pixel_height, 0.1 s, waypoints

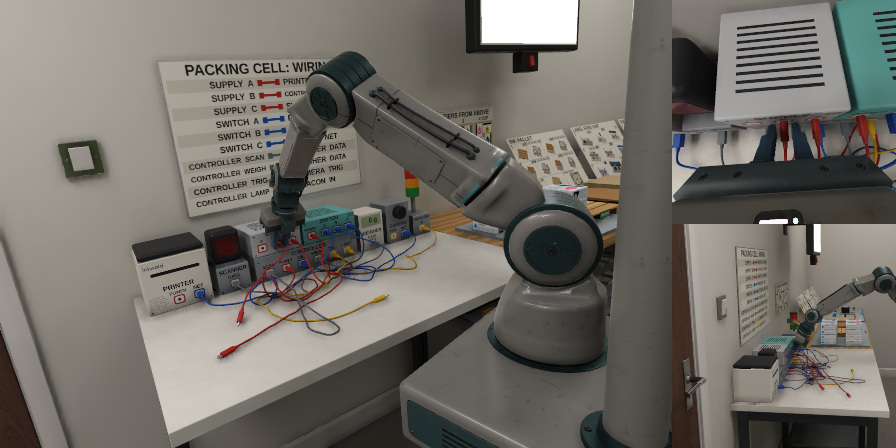R -189 307 1051, -28 85 44, 85 0 53, 22. Base. Camera 415, -3 25 97, 99 10 0

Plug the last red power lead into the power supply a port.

R281236128501500499500 B500500500
